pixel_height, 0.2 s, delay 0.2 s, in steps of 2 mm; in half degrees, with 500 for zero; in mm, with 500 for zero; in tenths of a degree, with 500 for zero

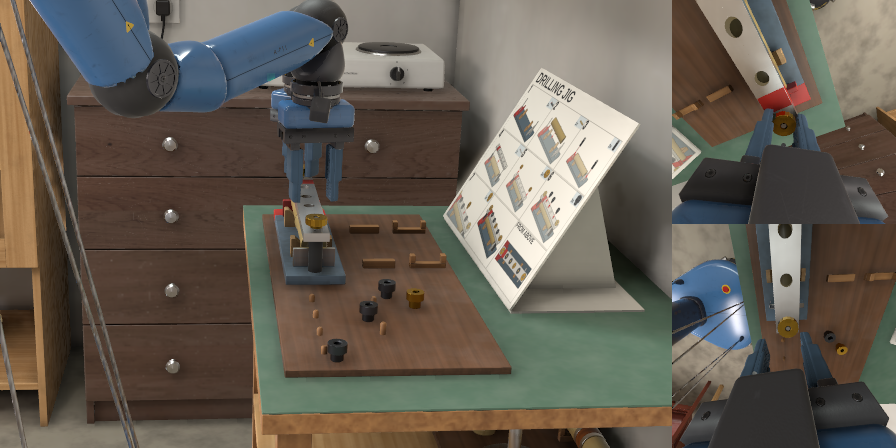R -16 410 1405, 0 100 -1, 97 0 25, 41. L -40 451 1683, 0 100 0, -87 0 49, 28. Base. Camera 1295, 1 31 95, 100 -4 0

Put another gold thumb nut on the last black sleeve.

R317188442501494501500 L301166422500514500472
